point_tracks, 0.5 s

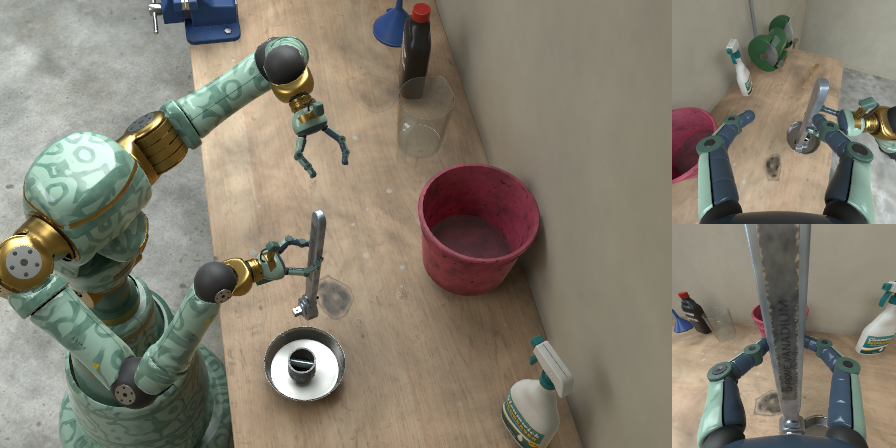R -38 45 1497, 88 -28 39, 45 75 -48, 22, tips 0 -15 95, 0 18 96. L -13 -92 1442, 40 92 -3, -88 37 -29, 46, tips 0 28 96, 0 -28 97. Camera 1567, 3 -56 -83
0: (244.9, 271.9, 1.450)
1: (306.5, 240.5, 1.507)
2: (317.6, 260.2, 1.486)
3: (0.000, -0.015, 0.095)
4: (0.000, 0.018, 0.096)
10: (297.1, 95.4, 1.446)
11: (308.5, 172.0, 1.432)
12: (345.3, 157.3, 1.451)
13: (0.000, 0.028, 0.096)
14: (0.000, -0.028, 0.097)

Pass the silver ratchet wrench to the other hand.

0: (248.4, 271.0, 1.440)
1: (313.4, 244.6, 1.492)
2: (320.3, 257.8, 1.478)
3: (0.000, 0.009, 0.082)
4: (0.000, -0.018, 0.072)
10: (275.4, 108.3, 1.424)
11: (282.9, 186.6, 1.409)
12: (321.8, 173.1, 1.426)
13: (0.000, 0.029, 0.097)
14: (0.000, -0.029, 0.097)
